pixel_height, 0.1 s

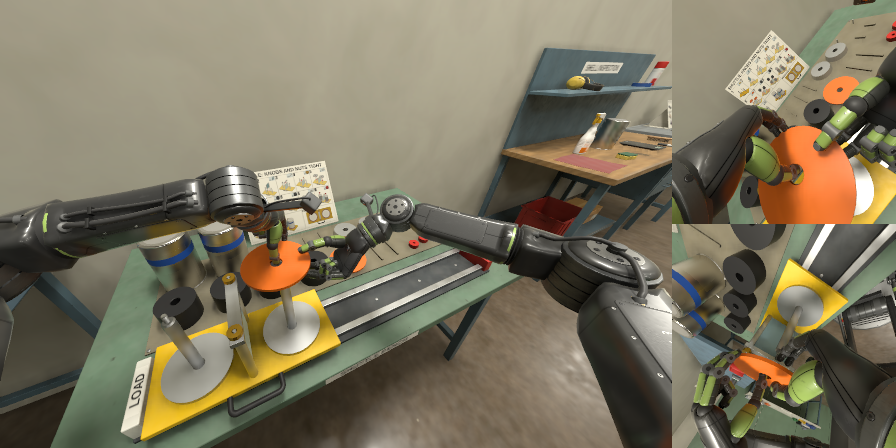R -68 339 358, -96 -7 -27, -7 100 -1, 33, tips 15 23 124, 24 70 125, 6 71 125, -10 40 66, -21 39 59. L -130 332 386, -1 100 4, 7 4 -100, 52, tips 15 -13 124, 24 -80 125, 6 -80 125, -10 -43 56, -22 -42 51. Base. Head 0 34. Camera 621, 0 57 82, 100 0 0

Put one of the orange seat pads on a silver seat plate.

R304258282500500500493t500503500i500495500m500496500r500500499l500500500 L277247289500500500485t502473495i499513498m501514497r500500500l500500500 B500500500 E501500
